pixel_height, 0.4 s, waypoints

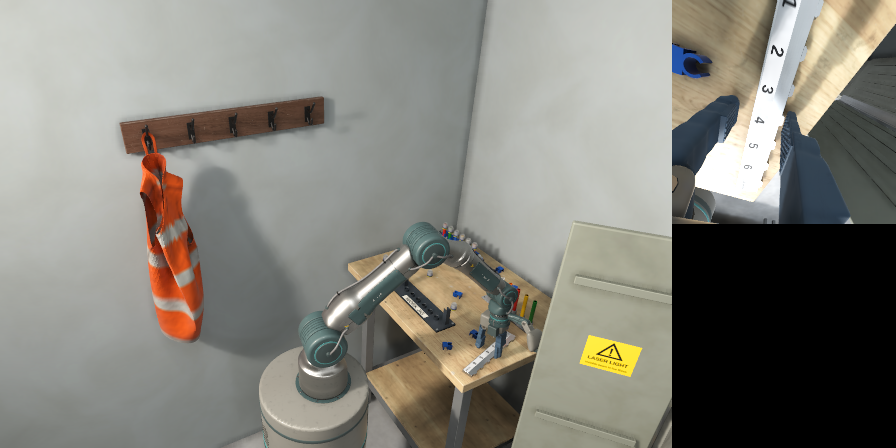R 550 1196 1225, 7 100 -7, 67 -10 -73, 55. Base. Camera 1218, 0 49 87, 100 0 0

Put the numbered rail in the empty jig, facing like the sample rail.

R495355009500500500500 B500500500
